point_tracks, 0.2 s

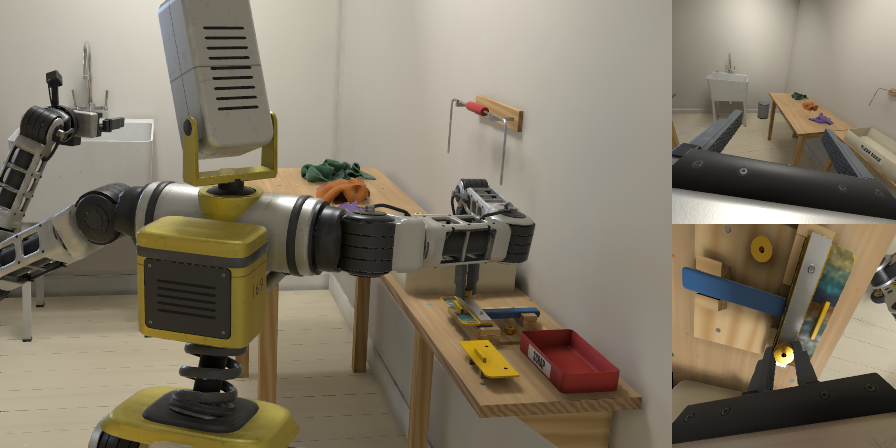R 273 139 1861, -3 97 26, -76 15 -64, 24. L -499 -216 1808, 17 -18 97, 98 14 -15, 110. Base. Camera 1495, 4 -96 -26
0: (468.9, 234.2, 1.830)
1: (471.6, 286.9, 1.876)
2: (457.7, 291.0, 1.847)
10: (63.5, 121.8, 1.691)
11: (121.0, 121.5, 1.798)
12: (61.3, 113.7, 1.817)
base: (0.000, 0.000, 0.000)

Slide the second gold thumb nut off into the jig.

0: (468.9, 234.1, 1.830)
1: (465.6, 287.4, 1.871)
2: (463.8, 290.4, 1.852)
10: (63.5, 121.9, 1.692)
11: (121.0, 121.6, 1.798)
12: (61.3, 113.7, 1.817)
